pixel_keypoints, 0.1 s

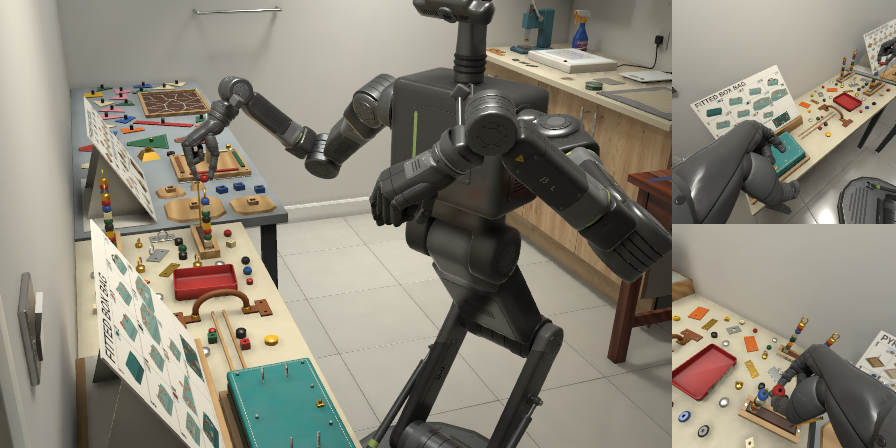R -325 -119 1790, 8 98 17, -95 12 -30, 8, tips 15 28 124, 16 58 126, 6 45 63, -10 42 56, -22 42 51. L 100 -10 1135, -1 68 73, 100 -4 5, 29, tips 15 -16 124, 15 -78 125, 6 -44 74, -10 -41 66, -22 -39 59. Base. Camera 826, 1 -91 -41

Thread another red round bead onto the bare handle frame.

R361353499370426498363427500t501515495i502485495m500500500r500500500l501499501 L570403500580488500546490500t500500500i500500500m500500500r500500500l500500500 B500500500
